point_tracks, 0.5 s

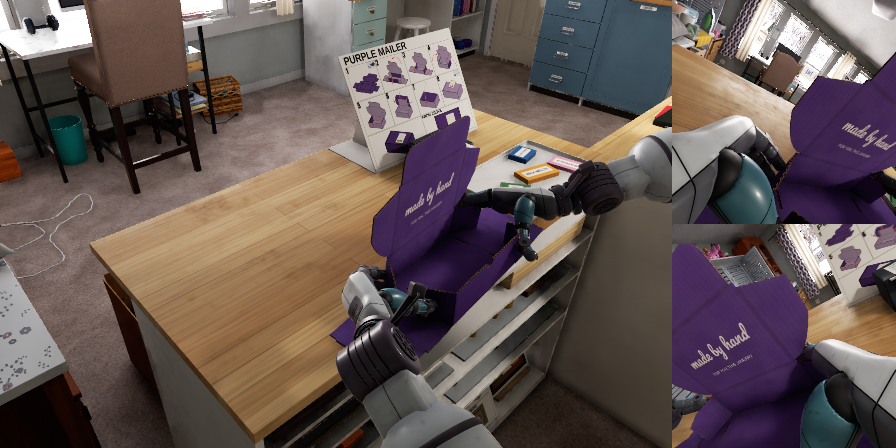R 282 27 1026, -66 70 -29, -69 -39 61, 119, tips 17 -42 132, 30 152 138, 6 156 135. L 113 113 899, 62 0 78, 73 37 -58, 80, tips 18 -4 154, 27 -107 154, 5 -102 154. Base. Camera 652, 0 -82 -57
0: (513.0, 195.0, 1.060)
1: (510.5, 251.8, 0.983)
2: (449.8, 222.7, 1.068)
3: (0.017, -0.042, 0.132)
4: (0.030, 0.152, 0.138)
5: (0.006, 0.156, 0.135)
10: (359.8, 296.6, 0.805)
11: (424.6, 302.1, 0.870)
12: (378.0, 276.3, 0.928)
13: (0.018, -0.004, 0.154)
14: (0.027, -0.107, 0.154)
15: (0.005, -0.102, 0.154)
base: (0.000, 0.000, 0.000)

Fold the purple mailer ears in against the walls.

0: (509.7, 198.3, 1.055)
1: (506.7, 255.2, 0.977)
2: (446.2, 226.1, 1.063)
3: (0.021, -0.035, 0.137)
4: (0.030, 0.150, 0.139)
5: (0.006, 0.154, 0.136)
10: (373.5, 289.3, 0.823)
11: (434.2, 294.4, 0.889)
12: (394.0, 271.9, 0.942)
13: (0.022, -0.003, 0.154)
14: (0.029, -0.101, 0.155)
15: (0.006, -0.101, 0.154)
